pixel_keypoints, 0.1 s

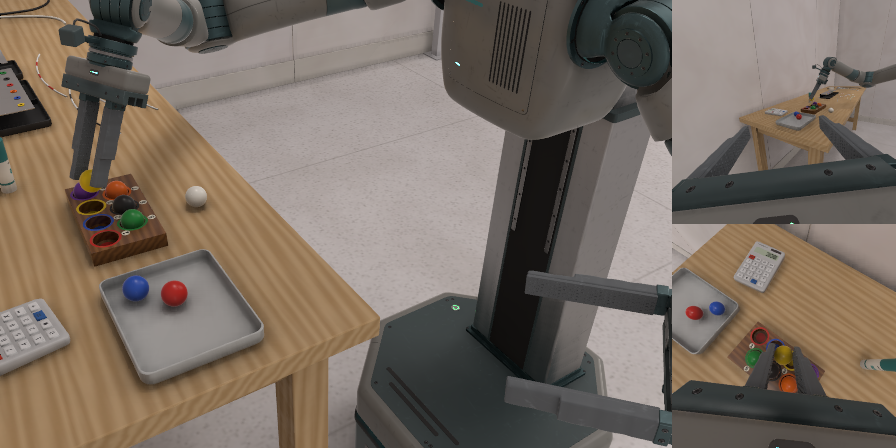R -370 -73 1009, -24 96 17, -85 -29 44, 33. L 180 102 625, -94 -14 31, 33 -60 73, 128. Camera 608, 1 -82 -57

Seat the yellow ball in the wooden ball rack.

R264314521258435525239423520 L832701500700583500681754500
